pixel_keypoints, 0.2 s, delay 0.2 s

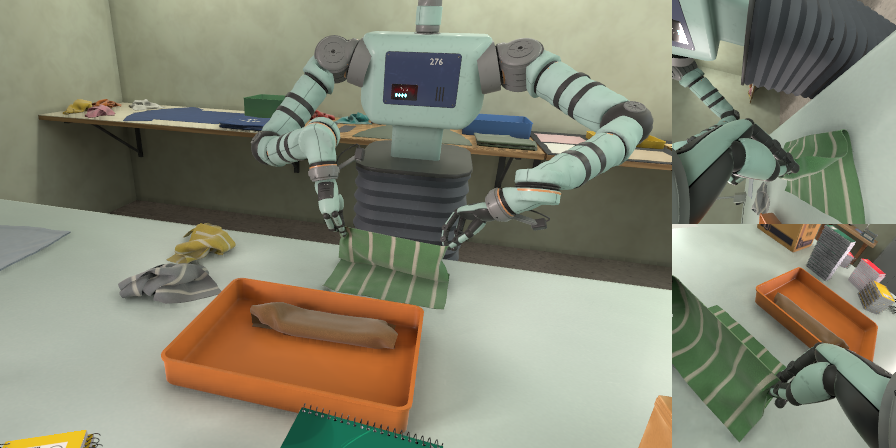R 11 14 952, 27 76 59, -15 64 -75, 0, tips 15 38 104, 19 43 106, 5 28 99. L 237 44 898, -50 85 19, 45 44 -77, 0, tips 10 -40 103, 17 -33 102, 2 -43 107. Base. Camera 470, 3 -93 -37

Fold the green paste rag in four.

R481467487499528486497538486t504536475i495471482m500498498 L644482485614561484607554483t508471483i498515490m502514492 B500500500
